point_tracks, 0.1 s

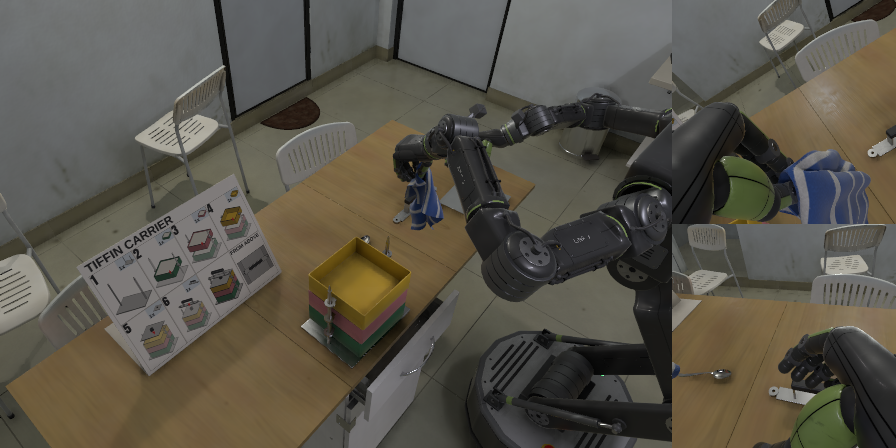R 338 -149 1359, -48 86 18, -73 -50 47, 66, tips 15 6 124, 21 87 125, 4 87 125, -13 88 122, -27 89 109. L 186 -122 1167, 11 59 80, 71 52 -47, 0, tips 15 -37 126, 21 -49 125, 5 -48 126, -13 -47 122, -28 -49 109. Base. Camera 1058, 1 -72 -69
0: (484.1, 127.8, 1.337)
1: (474.3, 174.9, 1.338)
2: (447.3, 160.6, 1.379)
3: (0.015, 0.006, 0.124)
4: (0.021, 0.087, 0.125)
5: (0.004, 0.087, 0.125)
6: (-0.013, 0.088, 0.122)
7: (-0.027, 0.089, 0.109)
10: (416.7, 132.4, 1.070)
11: (418.8, 172.4, 1.162)
12: (412.0, 168.3, 1.171)
13: (0.015, -0.037, 0.126)
14: (0.021, -0.049, 0.125)
15: (0.005, -0.048, 0.126)
16: (-0.013, -0.047, 0.122)
17: (-0.028, -0.049, 0.109)
base: (0.000, 0.000, 0.000)

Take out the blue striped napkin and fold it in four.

0: (477.1, 132.1, 1.332)
1: (467.2, 179.1, 1.327)
2: (440.1, 164.9, 1.368)
5: (0.004, 0.088, 0.125)
10: (416.4, 143.1, 1.089)
11: (419.9, 181.8, 1.180)
12: (413.0, 178.1, 1.189)
13: (0.017, -0.061, 0.116)
14: (0.020, -0.037, 0.120)
15: (0.005, -0.041, 0.123)
